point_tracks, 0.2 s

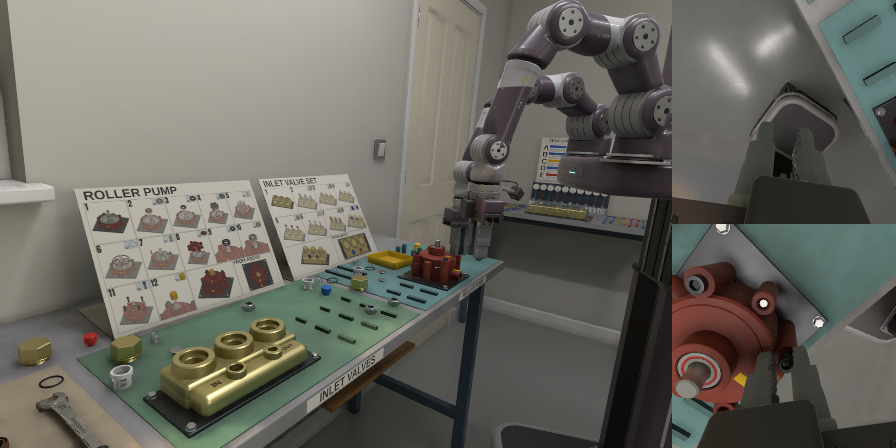R 353 76 1170, -6 98 20, 95 0 30, 17. L 316 61 905, -5 98 21, -15 -21 97, 19. Base. Camera 378, 5 -98 -20
0: (462.3, 208.5, 1.145)
1: (451.6, 249.5, 1.164)
2: (462.6, 249.2, 1.175)
10: (482.8, 197.0, 0.880)
11: (472.0, 247.8, 0.924)
12: (480.5, 252.6, 0.886)
base: (0.000, 0.000, 0.000)

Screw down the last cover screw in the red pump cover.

0: (466.5, 209.0, 1.140)
1: (455.7, 250.1, 1.159)
2: (466.4, 249.9, 1.170)
10: (482.7, 197.5, 0.878)
11: (471.9, 248.4, 0.922)
12: (480.4, 253.3, 0.884)
